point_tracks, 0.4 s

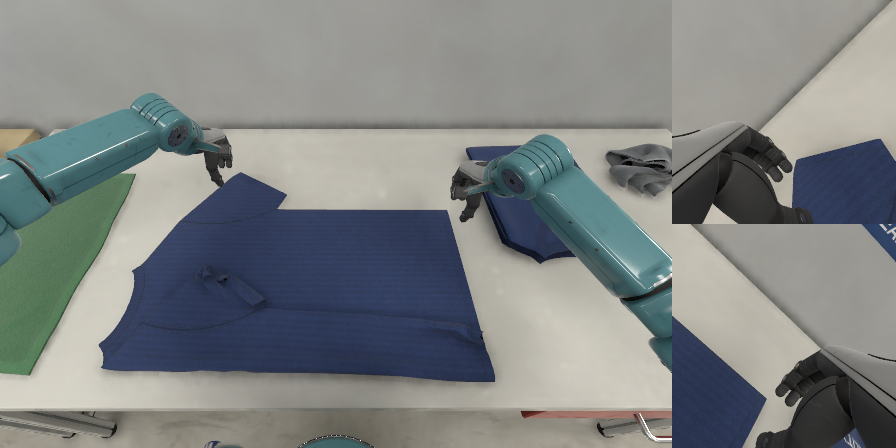R 255 -38 653, 0 62 78, 2 -78 62, 43, tips 15 18 125, 21 76 125, 4 76 126. L -253 -117 716, 0 62 78, -2 78 -62, 43, tips 15 -18 125, 21 -76 125, 4 -76 125. Base. Head 0 52. Camera 1394, 0 -62 -78
0: (481.2, 158.4, 0.559)
1: (463.5, 216.1, 0.634)
2: (456.8, 193.0, 0.673)
3: (0.015, 0.018, 0.125)
4: (0.021, 0.076, 0.125)
5: (0.004, 0.076, 0.126)
10: (204.4, 124.1, 0.622)
11: (218.1, 180.5, 0.696)
12: (225.0, 161.2, 0.736)
13: (0.015, -0.018, 0.125)
14: (0.021, -0.076, 0.125)
15: (0.004, -0.076, 0.125)
base: (0.000, 0.000, 0.000)
head: (0.001, 0.901)

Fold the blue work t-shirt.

0: (473.7, 174.2, 0.589)
1: (457.7, 227.6, 0.664)
2: (451.6, 204.9, 0.703)
3: (0.015, 0.019, 0.125)
5: (0.004, 0.075, 0.126)
10: (210.5, 140.0, 0.653)
11: (223.0, 192.6, 0.726)
12: (229.5, 173.5, 0.766)
13: (0.016, -0.018, 0.125)
15: (0.004, -0.075, 0.125)
